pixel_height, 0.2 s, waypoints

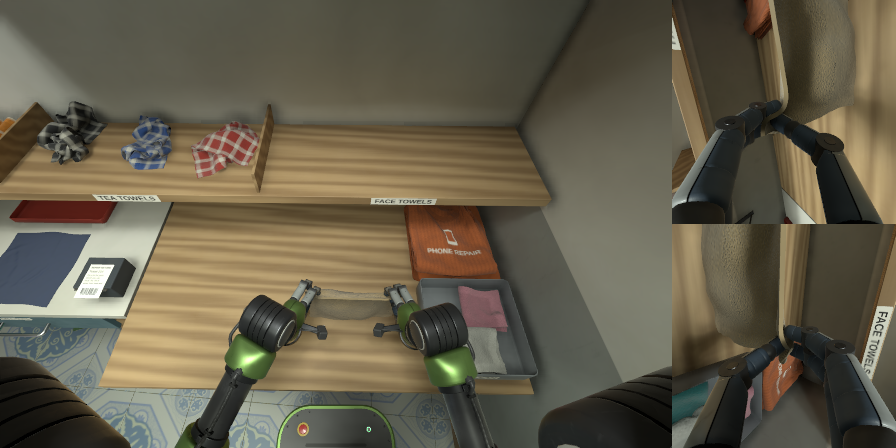R 138 712 290, -19 60 78, -14 -80 58, 0, tips 0 -4 146, 12 9 147, -12 11 147. L -61 713 292, 32 60 74, -24 80 -55, 0, tips 0 -6 141, 12 -11 149, -12 -19 143. Base. Head 0 54. Camera 968, 0 81 58, 100 0 0

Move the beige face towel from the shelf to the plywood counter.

R391295247501500500500t500534475i500473484m500470484 L310294247501499500500t500477482i500536479m500506498 B500500500 E504500
